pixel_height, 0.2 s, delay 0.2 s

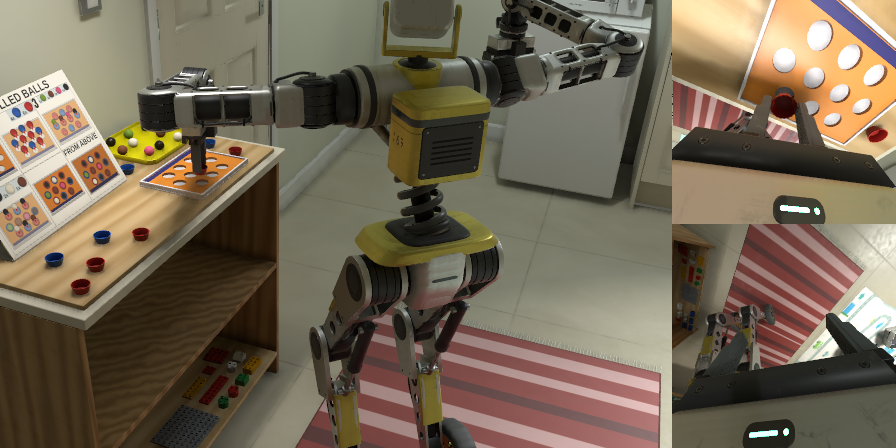R 456 607 1910, 0 100 0, 92 0 38, 110. L -304 779 1721, 0 100 0, 10 0 99, 35. Base. Camera 851, 2 48 88, 100 -4 0

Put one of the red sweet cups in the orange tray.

R504081244 L199166063500500500498
